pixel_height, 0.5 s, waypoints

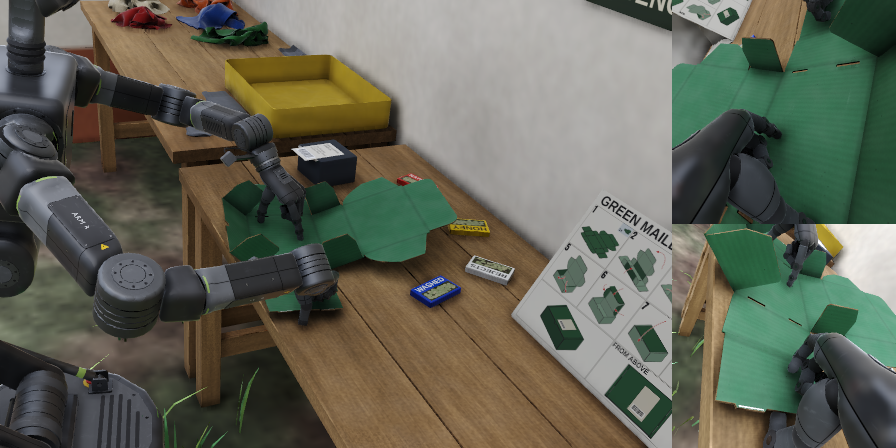R 17 850 1182, 2 99 15, 12 -15 98, 28, tips 16 17 107, 16 78 108, 6 43 74, -10 40 66, -21 39 59. L -51 837 1469, 1 100 -1, -82 1 57, 69, tips 15 12 122, 15 -101 125, 6 -43 74, -10 -40 66, -22 -39 60. Base. Camera 851, 4 49 87, 100 -9 0

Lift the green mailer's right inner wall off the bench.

R304308000501500501501t502499500i499500500m500500500r500500500l500500500 L278232000501501501486t498495501i502509503m500500500r500500500l500500500 B500500500
